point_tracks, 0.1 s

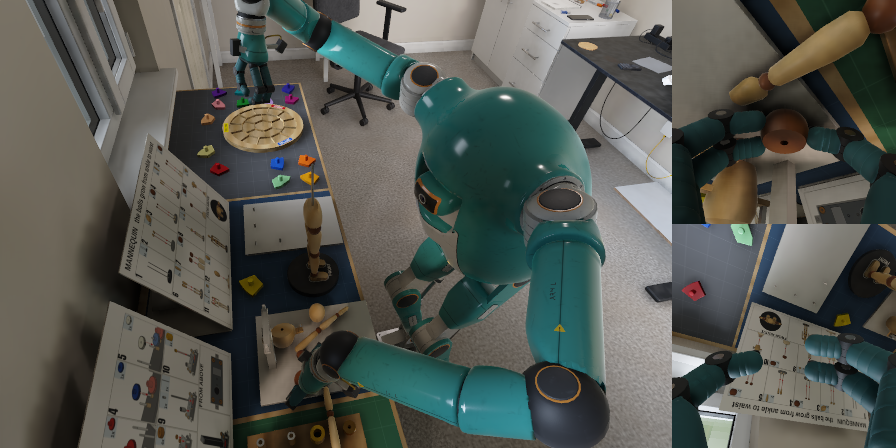R -196 -287 892, -14 78 62, 61 56 -57, 32, tips 0 -25 129, 12 24 131, -12 23 130. L -69 321 799, -34 49 80, -50 63 -60, 30, tips 0 25 129, 12 -22 131, -12 -22 131. Base. Camera 822, 4 -68 -73
0: (250.3, 43.9, 0.819)
1: (244.9, 94.9, 0.907)
2: (255.7, 103.2, 0.878)
3: (0.000, -0.025, 0.129)
4: (0.012, 0.024, 0.131)
5: (-0.012, 0.023, 0.130)
10: (319.3, 367.2, 0.703)
11: (295.0, 389.1, 0.784)
12: (308.3, 368.1, 0.814)
13: (0.000, 0.025, 0.129)
14: (0.012, -0.022, 0.131)
15: (-0.012, -0.022, 0.131)
base: (0.000, 0.000, 0.000)

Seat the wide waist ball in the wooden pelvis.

0: (250.4, 43.9, 0.819)
1: (244.9, 94.9, 0.907)
2: (255.7, 103.2, 0.878)
10: (318.8, 366.3, 0.701)
11: (296.6, 385.0, 0.787)
12: (305.9, 370.5, 0.807)
13: (0.000, 0.021, 0.128)
14: (0.012, -0.019, 0.130)
15: (-0.012, -0.018, 0.130)
